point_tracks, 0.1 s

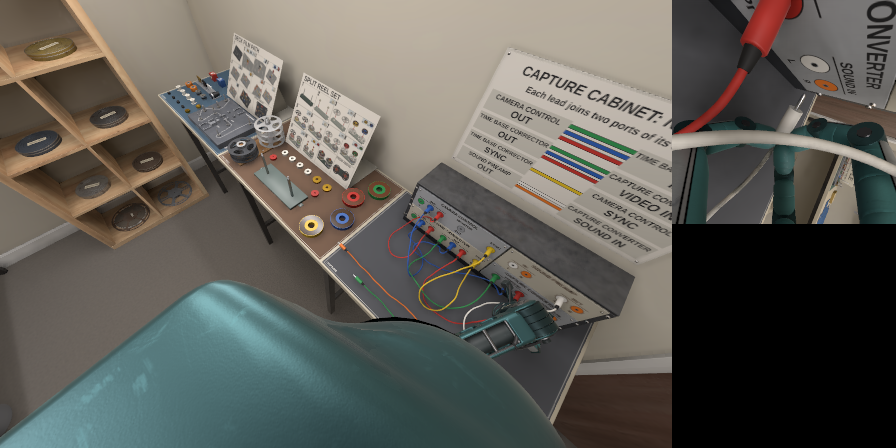R 542 295 656, 77 46 45, 46 9 -88, 4, tips 0 -15 136, 9 5 135, -4 2 135. Base. Camera 1614, 0 -55 -84
0: (514.8, 318.6, 0.602)
1: (528.8, 329.0, 0.666)
2: (539.3, 333.2, 0.645)
3: (0.000, -0.015, 0.136)
4: (0.009, 0.005, 0.135)
5: (-0.004, 0.002, 0.135)
base: (0.000, 0.000, 0.000)

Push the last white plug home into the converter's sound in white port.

0: (514.8, 317.7, 0.606)
1: (529.5, 328.3, 0.669)
2: (538.3, 331.9, 0.651)
3: (0.000, -0.010, 0.133)
4: (0.004, 0.003, 0.131)
5: (0.001, 0.000, 0.130)
